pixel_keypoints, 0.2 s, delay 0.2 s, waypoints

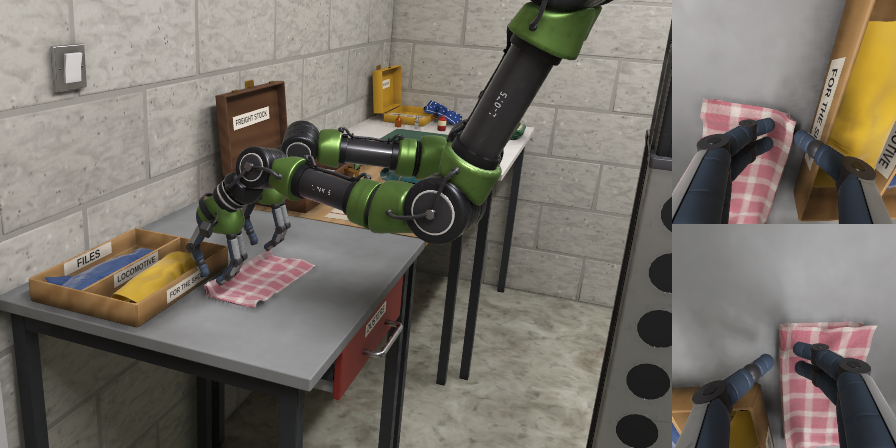R -157 34 1508, -10 93 34, 92 22 -33, 21, tips 0 -20 145, 12 18 147, -12 19 147. L -229 91 1332, -16 92 35, -95 -24 21, 21, tips 0 20 145, 12 -18 147, -12 -19 147. Base. Camera 1381, 5 -94 -33

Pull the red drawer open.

R437425493422501494442509493t500500500i500500500m500501500 L390461491373546492395555491t500500500i500500500m500499500 B500500500
